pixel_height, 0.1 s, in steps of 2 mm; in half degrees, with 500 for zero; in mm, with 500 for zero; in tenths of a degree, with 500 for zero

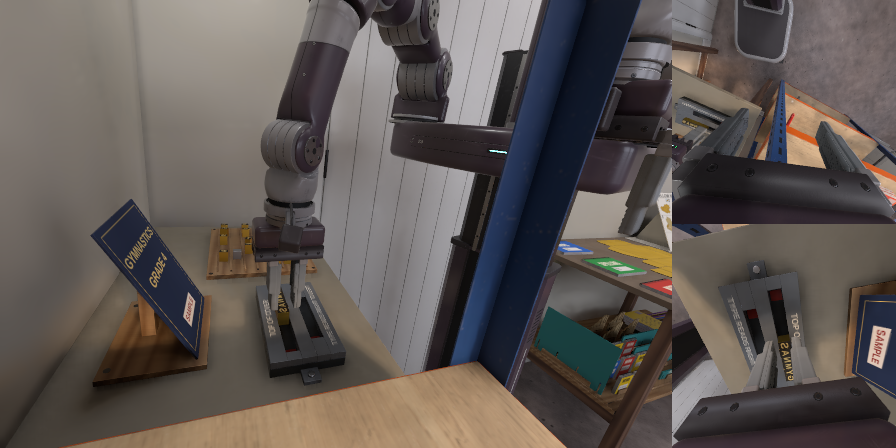R -52 254 405, 0 100 1, -94 1 -35, 23. L 262 56 321, 0 100 0, 60 0 -80, 94. Base. Camera 1166, 3 30 95, 99 -11 0

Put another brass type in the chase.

R280281463500490500505 L567206555500500500500 B500500500
